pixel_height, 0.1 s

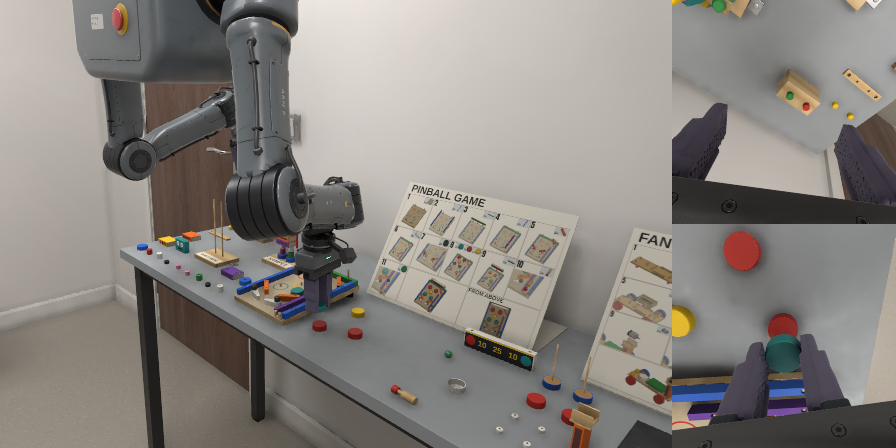R -22 477 1030, 2 100 1, -60 2 -80, 30. L -225 284 1528, 11 97 20, -94 3 33, 94. Base. Camera 536, 1 28 96, 100 -3 0

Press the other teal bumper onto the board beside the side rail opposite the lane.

R305290063501487498490 L254166251
